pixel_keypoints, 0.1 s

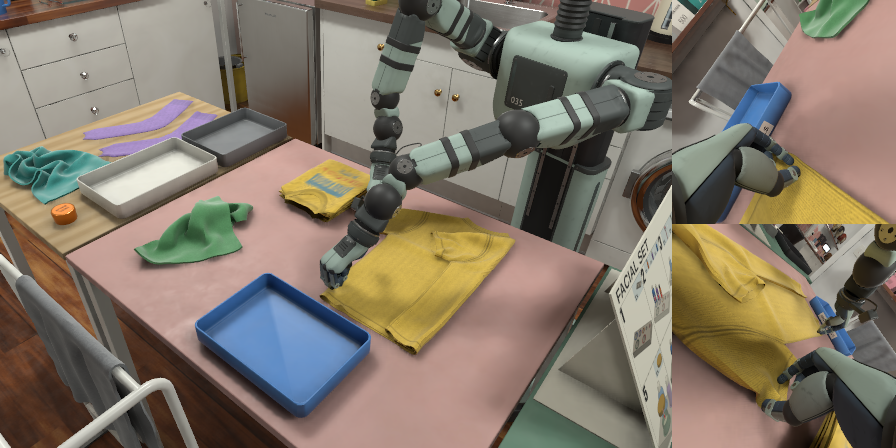R 114 -30 1258, 1 81 59, -25 58 -78, 15, tips 13 20 105, 13 58 105, 5 37 62, -8 34 55. L 0 123 1053, 0 80 60, 85 -31 42, 0, tips 13 -32 103, 14 -48 104, 5 -36 57, -8 -34 51. Base. Camera 1534, 0 -81 -59

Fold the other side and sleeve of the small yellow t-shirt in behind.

R548418501545478497544485506t501518495i502484495m500500498r500500498 L500519501506584503494592499t499509501i499493502m500500505r500500504 B500500500
